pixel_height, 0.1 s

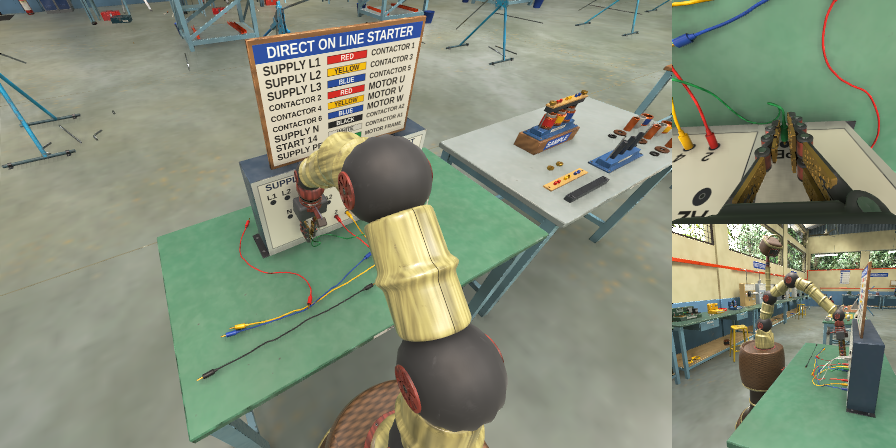R -87 718 645, -8 98 15, -87 0 -49, 12. Base. Head -25 46. Camera 803, 0 72 69, 100 0 0

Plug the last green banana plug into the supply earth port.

R308230087501500500494 B500500500
